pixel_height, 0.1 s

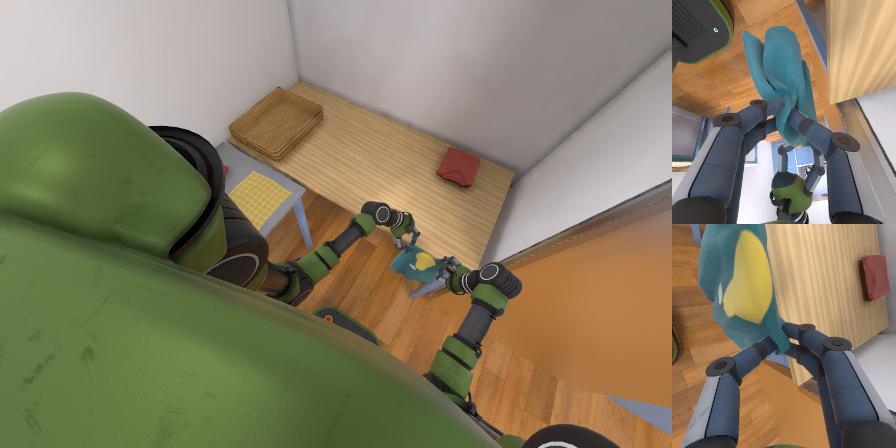R 393 808 244, 3 75 66, 59 -54 59, 0, tips 0 -12 143, 12 6 146, -12 3 146. L 278 808 316, 41 83 -38, 84 -18 51, 1, tips 0 10 144, 12 -8 146, -12 -8 146. Base. Camera 953, 0 89 45, 100 0 0

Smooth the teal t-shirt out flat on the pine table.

R440266117493497504500t500520490i500482490m500483491 L407248116499494501499t500480490i500517492m500516492 B500500500
